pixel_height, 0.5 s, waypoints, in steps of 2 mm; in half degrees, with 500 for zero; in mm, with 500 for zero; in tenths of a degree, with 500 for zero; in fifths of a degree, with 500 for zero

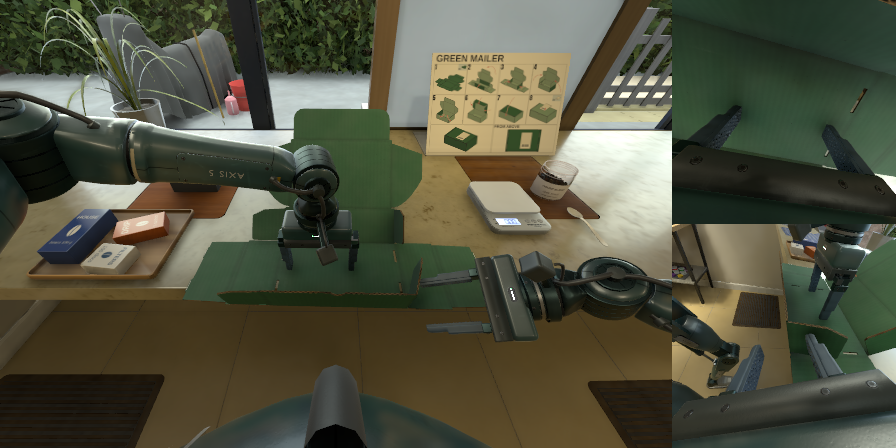R 148 367 223, -89 44 16, -2 -38 93, 57. L -30 401 334, 0 100 7, -100 0 1, 109. Base. Head 0 42. Camera 1336, 0 67 75, 100 0 0

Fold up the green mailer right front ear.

R409302484500502499468 L320268462498500501501 B500500500
